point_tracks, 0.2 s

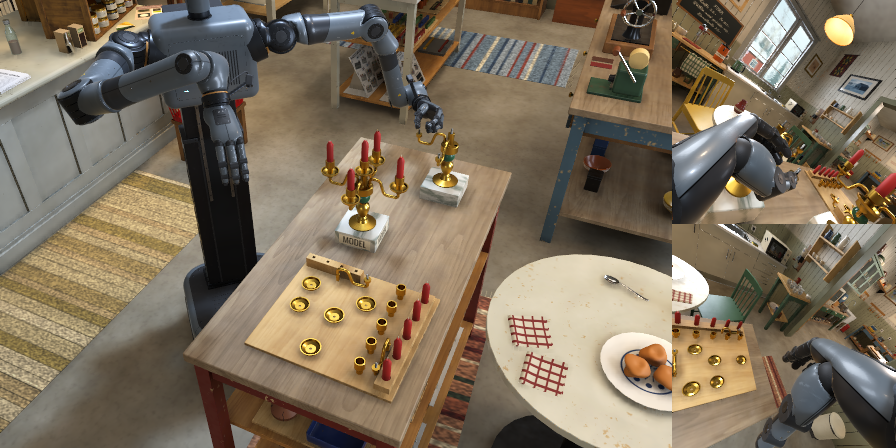R -235 -141 1406, 0 78 63, 32 60 -73, 96, tips 17 -13 122, 29 106 123, 6 107 125, -18 107 121. L 285 -319 1963, -44 70 -57, -88 -19 44, 20, tips 17 -29 123, 25 -66 125, 6 -66 124, -13 -41 66. Base. Camera 1205, 0 -78 -63
0: (228.3, 117.0, 1.330)
1: (229.2, 149.9, 1.449)
2: (239.3, 176.1, 1.364)
3: (0.017, -0.013, 0.122)
4: (0.029, 0.106, 0.123)
5: (0.006, 0.107, 0.125)
6: (-0.018, 0.107, 0.121)
10: (435.3, 103.4, 2.031)
11: (416.9, 124.3, 1.972)
12: (428.5, 125.8, 1.955)
13: (0.017, -0.029, 0.123)
14: (0.025, -0.066, 0.125)
15: (0.006, -0.066, 0.124)
16: (-0.013, -0.041, 0.066)
base: (0.000, 0.000, 0.000)

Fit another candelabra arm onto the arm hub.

0: (228.4, 117.0, 1.330)
1: (229.3, 150.0, 1.448)
2: (239.3, 176.1, 1.363)
10: (444.0, 99.7, 2.000)
11: (419.4, 122.3, 1.968)
12: (430.5, 125.2, 1.943)
13: (0.017, -0.027, 0.124)
14: (0.025, -0.067, 0.125)
16: (-0.013, -0.040, 0.067)
